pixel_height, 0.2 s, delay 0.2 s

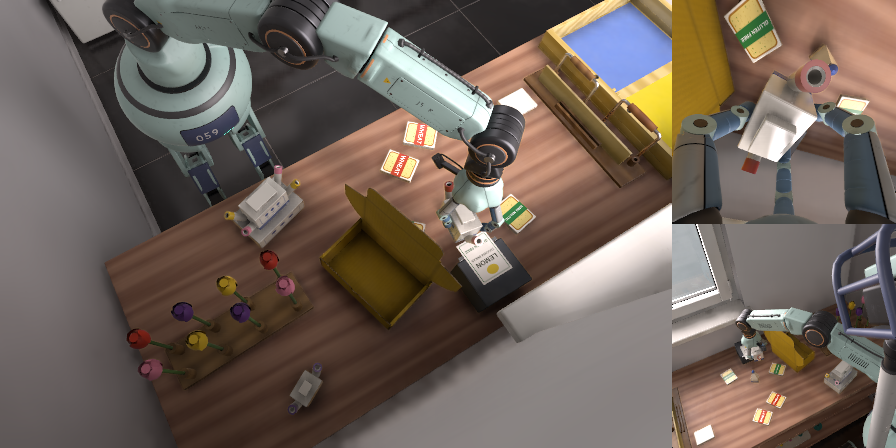R 243 855 340, 5 99 -13, 95 0 32, 59, tips 0 -43 147, 31 16 146, -31 17 146. Base. Camera 1007, -3 93 36, 100 3 0

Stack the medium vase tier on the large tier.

R441186203500527501485t500526493i490484494m515481492 B500500500
